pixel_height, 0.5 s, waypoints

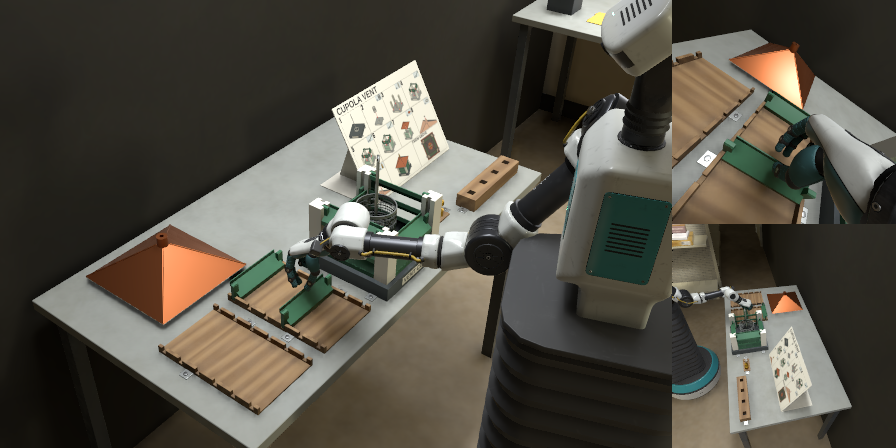R -70 1151 1367, -8 99 -12, -83 0 56, 14, tips 15 32 124, 24 62 125, 6 62 125, -10 40 66, -21 39 59. Base. Camera 1222, 0 58 81, 100 -1 0

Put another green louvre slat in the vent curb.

R301289048501501500500t500500500i500500500m500500500r500500500l500501499 B500500500
